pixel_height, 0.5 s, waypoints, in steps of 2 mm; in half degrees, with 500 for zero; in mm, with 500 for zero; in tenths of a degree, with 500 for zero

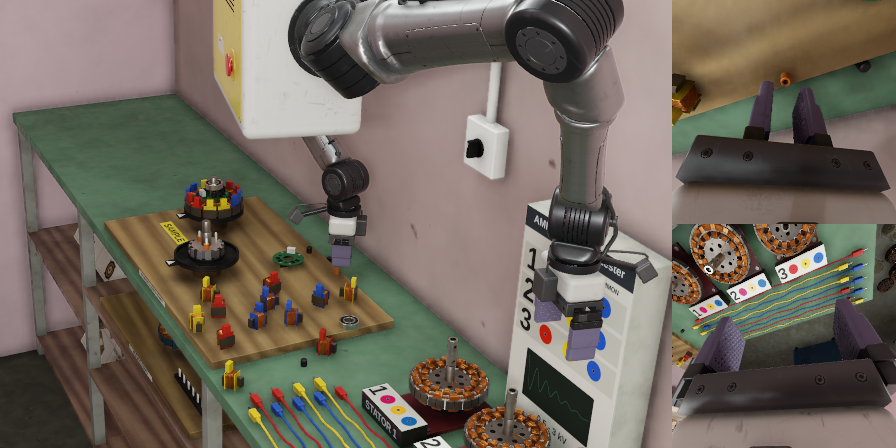R 338 758 1324, 0 100 0, 24 0 -97, 94. L 49 1035 2088, -1 100 0, 8 0 100, 24. Base. Camera 1893, 1 42 91, 100 -4 0

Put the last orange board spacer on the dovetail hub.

R563330567 L342259426500500499500 B500500500
